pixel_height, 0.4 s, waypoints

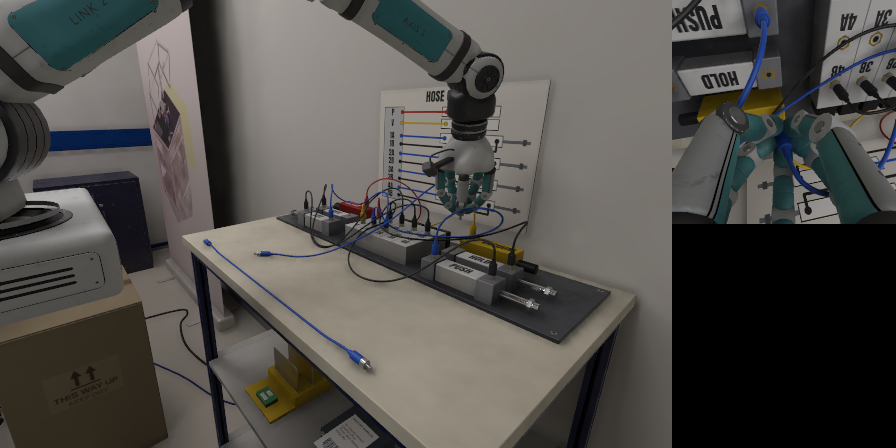R 251 185 696, 10 95 28, 32 -30 90, 7, tips 0 -15 144, 11 -4 146, 6 8 144, -6 7 144, -12 -4 146. Base. Camera 324, 0 30 95, 100 1 0

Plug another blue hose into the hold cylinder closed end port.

R460210129500500500493t500511493i475508482m488484486r513483485l523507484 B500500500
